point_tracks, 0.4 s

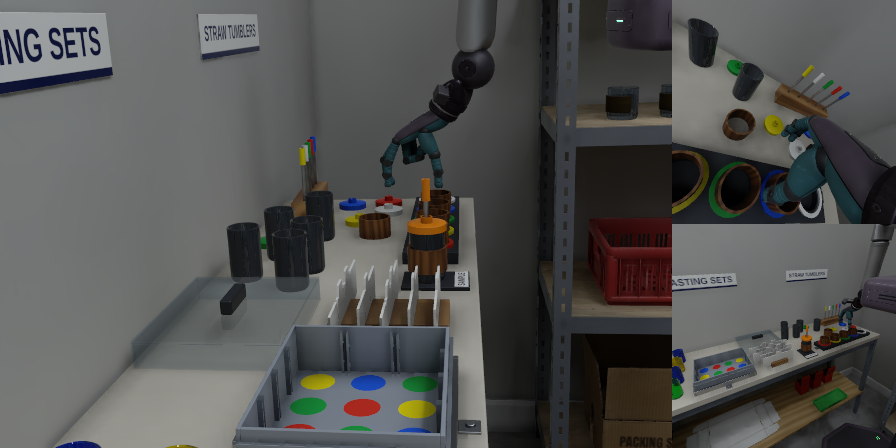R 147 -83 1478, 5 97 24, -90 -6 43, 82, tips 15 -2 125, 24 95 126, 6 96 126, -10 40 62, -22 39 56. Base. Camera 385, -5 -97 -25
0: (410.8, 116.0, 1.448)
1: (438.4, 180.2, 1.456)
2: (387.5, 178.3, 1.499)
3: (0.015, -0.002, 0.125)
4: (0.024, 0.095, 0.126)
5: (0.006, 0.096, 0.126)
6: (-0.010, 0.040, 0.062)
7: (-0.022, 0.039, 0.056)
base: (0.000, 0.000, 0.000)

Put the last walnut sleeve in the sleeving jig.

0: (371.3, 130.6, 1.399)
1: (400.1, 197.0, 1.406)
2: (348.6, 194.5, 1.450)
5: (0.007, 0.095, 0.125)
6: (-0.010, 0.040, 0.066)
7: (-0.022, 0.039, 0.059)
